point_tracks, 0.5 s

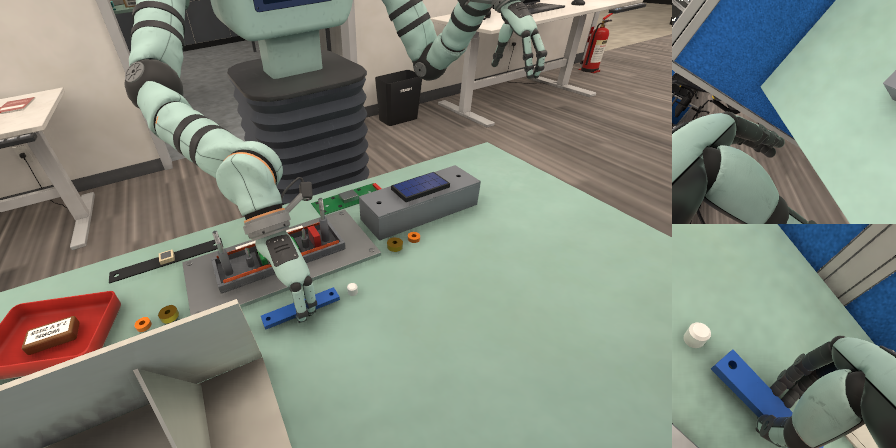R -51 118 563, 9 80 60, 42 52 -75, 17, tips 13 25 104, 18 55 105, 3 55 105. L 356 -315 764, 9 79 60, -40 -53 75, 81, tips 13 10 103, 18 -89 104, 3 -90 105. Base. Camera 1293, -9 -79 -60
0: (287.3, 240.2, 0.491)
1: (296.1, 294.1, 0.577)
2: (305.0, 311.1, 0.549)
3: (0.013, 0.025, 0.104)
4: (0.018, 0.055, 0.105)
5: (0.003, 0.055, 0.105)
10: (524.8, -2.4, 0.691)
11: (494.1, 61.1, 0.801)
12: (531.8, 71.9, 0.726)
13: (0.013, 0.010, 0.103)
14: (0.018, -0.089, 0.104)
15: (0.003, -0.090, 0.105)
base: (0.000, 0.000, 0.000)

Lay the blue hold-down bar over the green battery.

0: (268.2, 180.8, 0.500)
1: (281.1, 245.4, 0.580)
2: (285.7, 253.9, 0.563)
3: (0.014, 0.038, 0.100)
4: (0.017, 0.046, 0.103)
5: (0.004, 0.049, 0.103)
10: (524.6, -2.6, 0.691)
11: (493.9, 60.9, 0.801)
12: (531.6, 71.7, 0.726)
